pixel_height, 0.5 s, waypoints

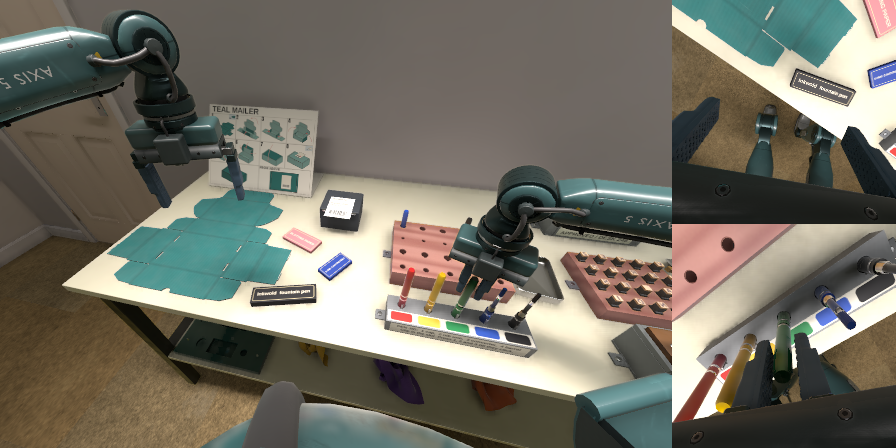R 250 388 280, 0 100 1, 83 1 -55, 20. L -226 233 357, 0 100 0, 98 0 19, 110. Base. Camera 513, 0 64 77, 100 0 0

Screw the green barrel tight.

R470288125500371499500 L202194281 B500500500
